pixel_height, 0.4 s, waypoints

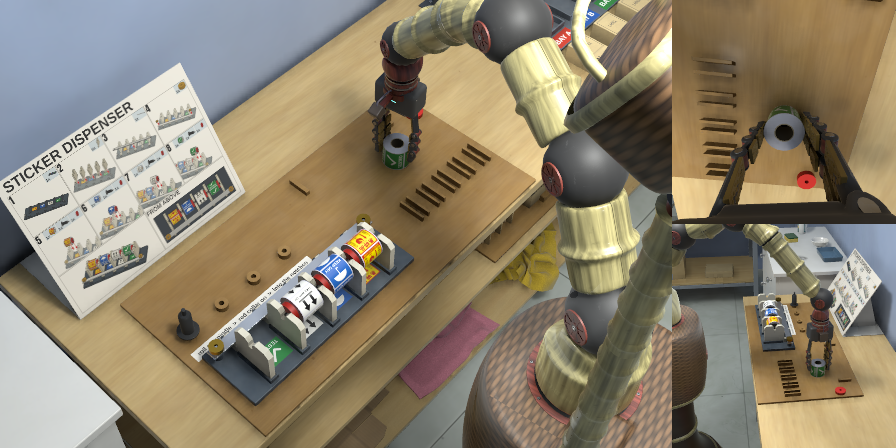R 119 1441 1332, 0 100 0, -82 0 57, 56. Base. Camera 1492, 0 79 62, 100 1 0

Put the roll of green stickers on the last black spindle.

R393136090500500500491
